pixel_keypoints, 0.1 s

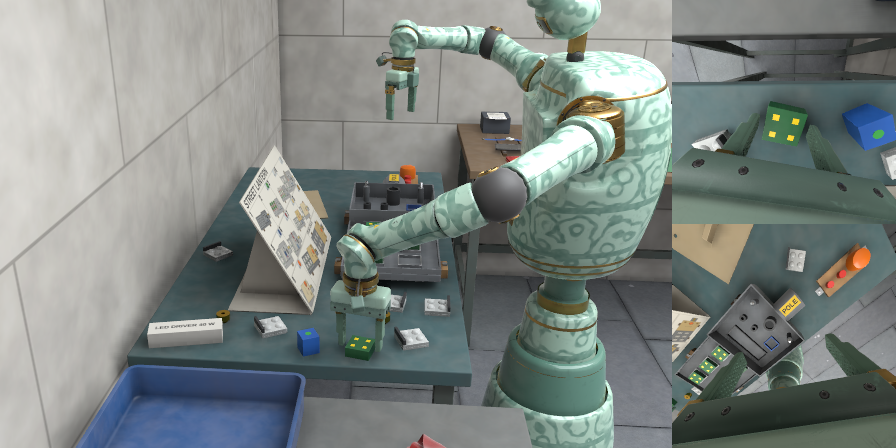R 186 -324 2015, -1 92 39, 57 -31 76, 110. L 49 237 1413, 1 92 39, -95 -12 30, 66. Base. Camera 792, 0 -92 -39

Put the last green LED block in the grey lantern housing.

R565268500 L523595500513670496534676504 B500500500
